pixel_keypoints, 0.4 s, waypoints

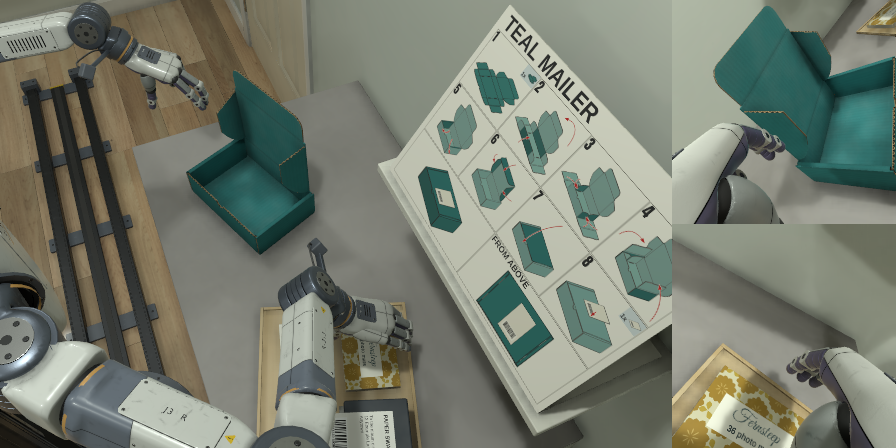R 61 198 1085, 0 56 83, 100 -7 4, 96, tips 15 -16 121, 21 110 122, 3 110 123, -13 111 119, -28 108 100. L -339 -257 1273, 17 57 81, -98 -1 22, 96, tips 15 12 123, 23 -105 124, 6 -106 126, -10 -41 66, -21 -39 60. Base. Camera 1096, 0 -55 -83

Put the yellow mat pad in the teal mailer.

R534641550501684546562677546t500500500i500500500m500500500r500500500 L318253500t500500500i500500500m501500500l500500500 B500500500
